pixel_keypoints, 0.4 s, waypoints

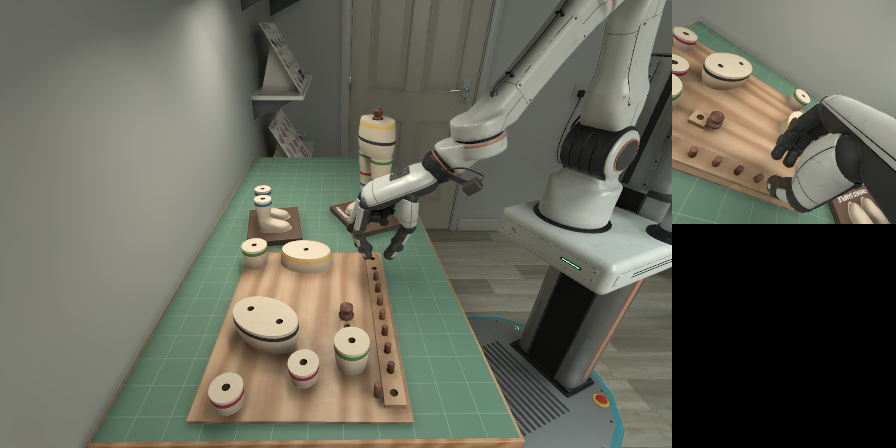R 89 53 715, -9 86 51, -98 -15 9, 22, tips 22 44 177, 34 88 178, 9 88 178, -14 57 94, -31 56 85. Base. Camera 492, 1 -87 -50

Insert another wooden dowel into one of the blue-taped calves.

R552462497554542496531536496t500500500i500500500m500500500r500500500l500500500 B500500500
